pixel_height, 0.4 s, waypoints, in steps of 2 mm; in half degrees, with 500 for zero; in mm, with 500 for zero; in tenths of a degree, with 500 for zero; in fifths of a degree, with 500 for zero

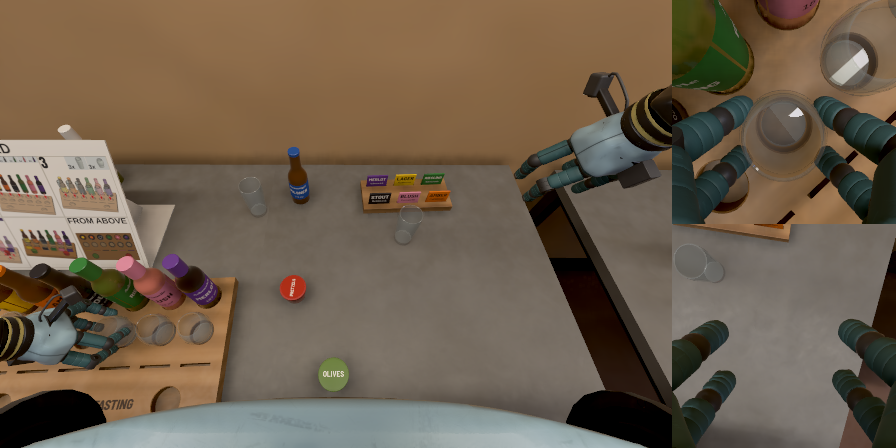R 331 343 300, -6 96 29, 98 0 20, 66, tips 19 -41 131, 19 41 131, -19 41 131, -19 -41 131. L -424 571 129, 26 92 28, 73 0 -68, 34, tips 19 24 131, 19 -26 131, -19 -28 131, -19 28 131. Base. Head 0 57. Camera 1467, 0 84 54, 100 0 0

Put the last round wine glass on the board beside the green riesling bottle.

R551179562500500500501t500500500i500500500m500500500r500500500 L101327458500499500504t500503500i500497500m500497500r500503500 B500500500 E500500
